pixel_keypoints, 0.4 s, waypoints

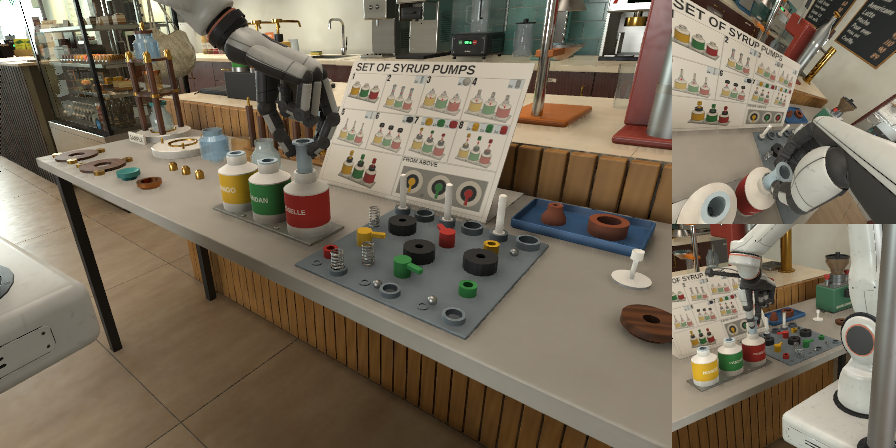R -59 -134 738, 11 91 40, 99 -10 -4, 18, tips 21 48 176, 33 89 178, 9 86 178, -14 61 80, -31 60 72. Base. Camera 338, -4 -91 -41

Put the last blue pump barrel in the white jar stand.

R454280507457391506472389507t501512497i499494498m500494497r500500500l501500500
